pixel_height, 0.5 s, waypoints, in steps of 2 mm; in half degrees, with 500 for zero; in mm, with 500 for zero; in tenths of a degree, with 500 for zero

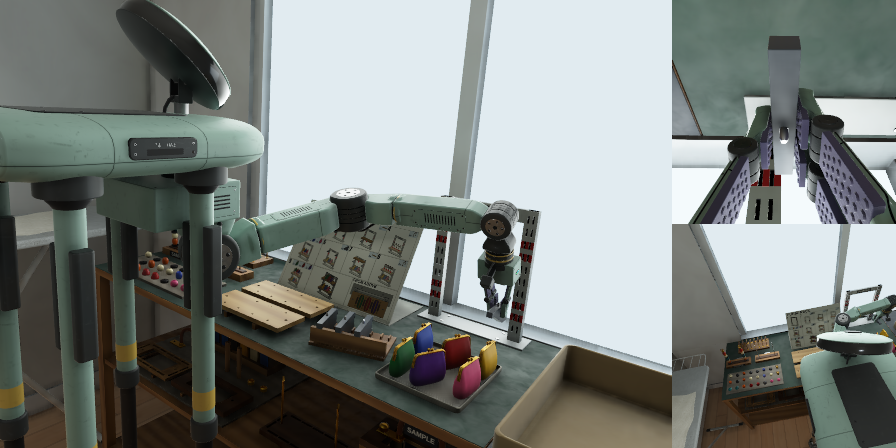R 419 454 1156, 20 94 27, -80 0 60, 13. Base. Camera 1354, 1 23 97, 100 -6 0

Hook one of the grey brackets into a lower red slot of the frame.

R504313444500501499487 B500500500
